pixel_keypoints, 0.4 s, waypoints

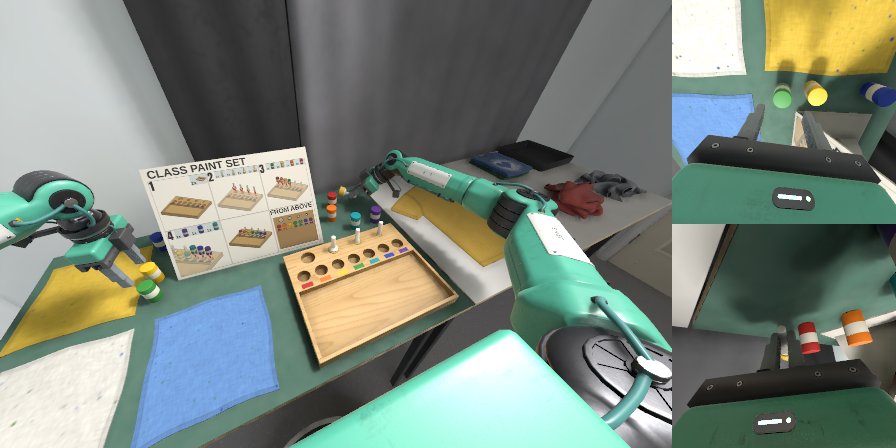R 61 -118 870, -69 40 60, -25 64 -72, 11. L -467 106 513, 0 74 67, -22 -65 72, 56. Base. Camera 532, 0 -75 -66

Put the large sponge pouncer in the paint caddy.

R544412468518436466518440476 L259512502304549502290588502 B500500500
